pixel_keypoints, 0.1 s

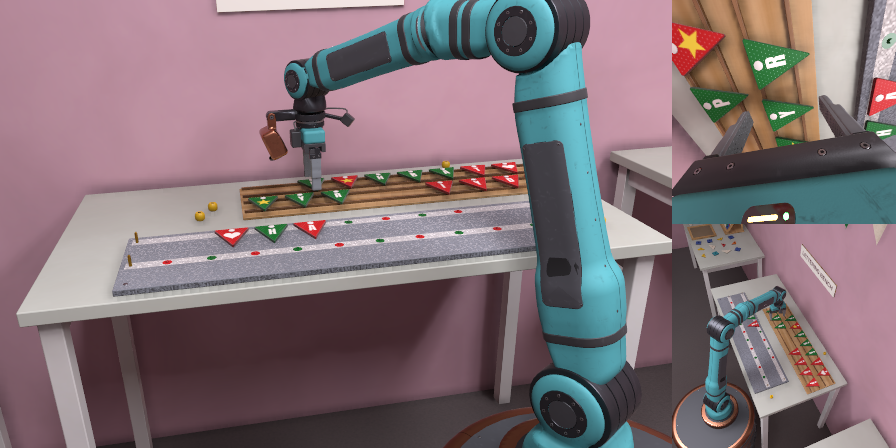R -54 -106 1408, 3 93 37, 21 36 -91, 93. Camera 499, -3 -93 -38

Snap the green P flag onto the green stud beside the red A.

R474344545472409542481428546
